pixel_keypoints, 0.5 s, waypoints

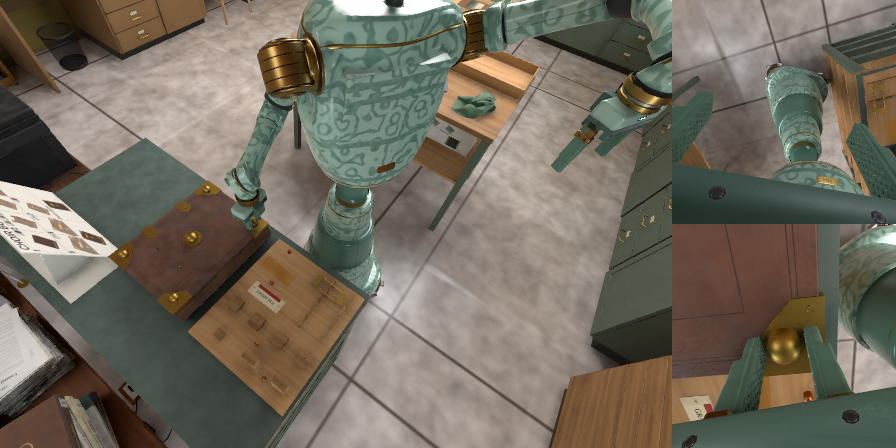R -269 -8 1066, -9 54 84, 48 -71 51, 33. L 466 -128 619, -9 55 83, -91 31 -29, 110. Base. Camera 1008, 8 -54 -84

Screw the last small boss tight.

R412462500417505499417485500 L797317500719411500766386500 B500500500
